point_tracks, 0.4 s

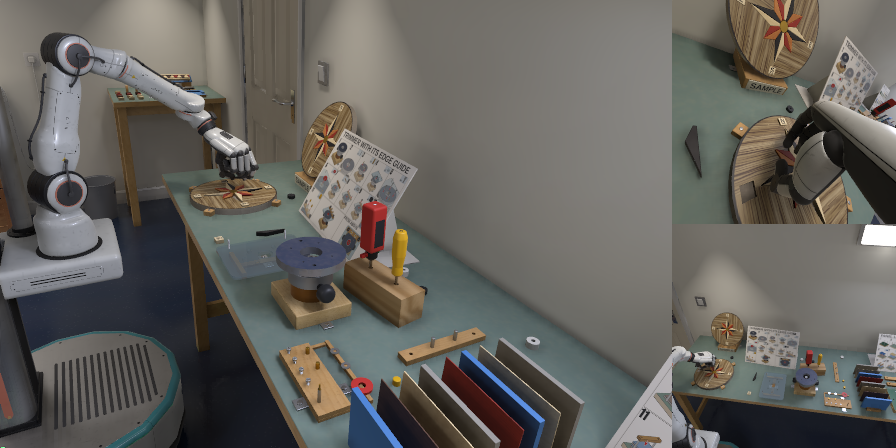R -341 -151 1690, 3 91 40, 96 8 -26, 12, tips 24 43 155, 25 90 157, 9 62 105, -14 57 93, -31 56 84. Base. Camera 1434, 4 -91 -41
0: (233.4, 146.2, 1.642)
1: (233.2, 179.5, 1.694)
2: (241.5, 180.1, 1.686)
3: (0.024, 0.043, 0.155)
4: (0.025, 0.090, 0.157)
5: (0.009, 0.062, 0.105)
6: (-0.014, 0.057, 0.093)
7: (-0.031, 0.056, 0.084)
base: (0.000, 0.000, 0.000)

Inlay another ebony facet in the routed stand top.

0: (237.9, 140.1, 1.719)
1: (238.0, 172.2, 1.772)
2: (244.4, 173.3, 1.755)
3: (0.024, 0.042, 0.155)
6: (-0.014, 0.057, 0.094)
7: (-0.030, 0.056, 0.085)
